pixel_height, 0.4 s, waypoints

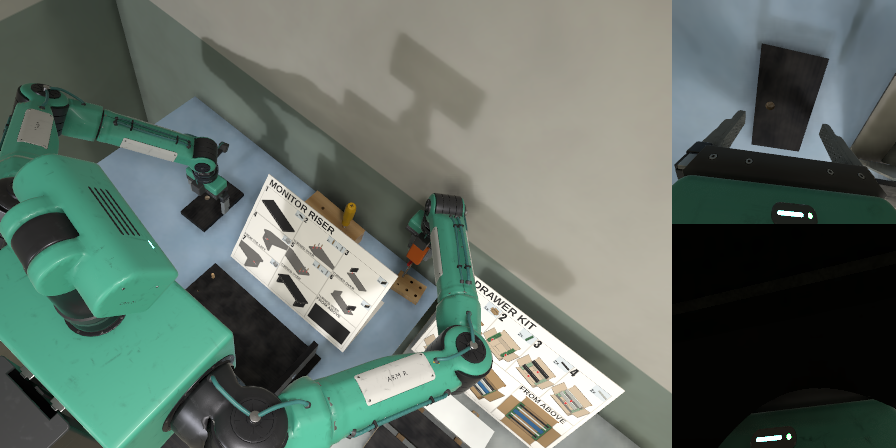R 385 1173 602, 1 100 1, 75 0 -66, 42. L -188 1322 804, 1 100 -1, 81 -1 -59, 110. Base. Camera 1378, 12 86 49, 99 -14 0

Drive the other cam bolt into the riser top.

R434223361500500500490 L208197056 B500500500
